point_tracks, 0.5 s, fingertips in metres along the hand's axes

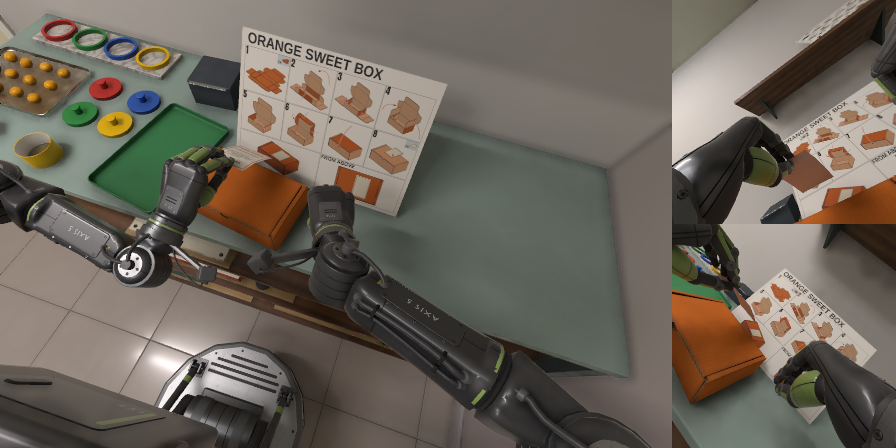R -32 -17 600, -8 12 99, -4 -99 12, 0, tips 14 43 124, 22 52 126, 4 51 125, -12 51 122, -28 53 109. L -204 -111 578, 36 -57 74, -21 72 66, 0, tips 15 -40 124, 21 -52 126, 4 -52 124, -12 -50 121, -27 -50 110. Base. Camera 1510, 6 -46 -89
0: (320.8, 202.5, 0.481)
1: (318.5, 219.3, 0.599)
2: (318.2, 208.9, 0.601)
3 thumb: (0.014, 0.043, 0.124)
4 index: (0.022, 0.052, 0.126)
5 middle: (0.004, 0.051, 0.125)
6 ring: (-0.012, 0.051, 0.122)
7 little: (-0.028, 0.053, 0.109)
10: (177.0, 195.6, 0.489)
11: (224.7, 167.2, 0.585)
12: (224.5, 158.0, 0.571)
13 thumb: (0.015, -0.040, 0.124)
14 index: (0.021, -0.052, 0.126)
15 middle: (0.004, -0.052, 0.124)
16 ring: (-0.012, -0.050, 0.121)
17 little: (-0.027, -0.050, 0.110)
base: (0.000, 0.000, 0.000)

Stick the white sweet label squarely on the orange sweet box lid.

0: (320.9, 202.6, 0.481)
1: (318.6, 219.3, 0.599)
2: (318.3, 209.0, 0.601)
3 thumb: (0.015, 0.045, 0.123)
4 index: (0.022, 0.050, 0.125)
5 middle: (0.005, 0.050, 0.124)
6 ring: (-0.012, 0.052, 0.122)
10: (197.2, 219.5, 0.517)
11: (240.5, 187.9, 0.611)
12: (240.5, 179.7, 0.597)
13 thumb: (0.016, -0.044, 0.123)
14 index: (0.021, -0.048, 0.124)
15 middle: (0.004, -0.051, 0.124)
